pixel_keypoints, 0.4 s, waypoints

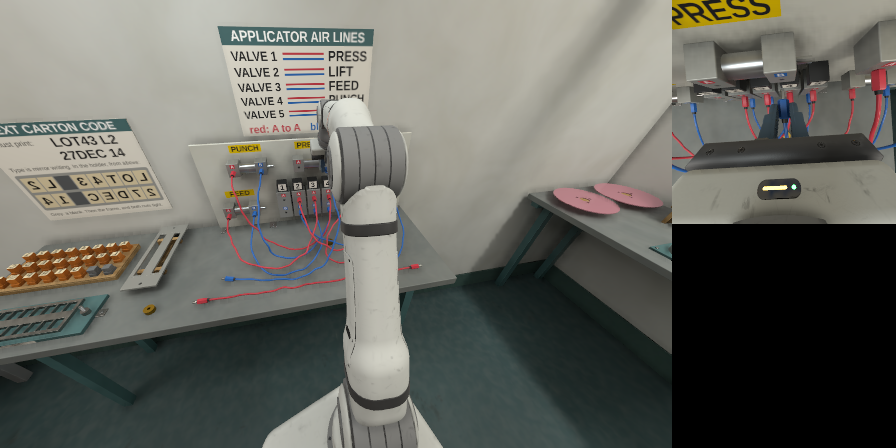R -34 -200 803, -10 42 90, 98 -11 16, 15. Base. Head -29 37. Camera 601, 0 -80 -60

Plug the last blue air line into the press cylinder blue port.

R492377497487415500492414497 B500500500
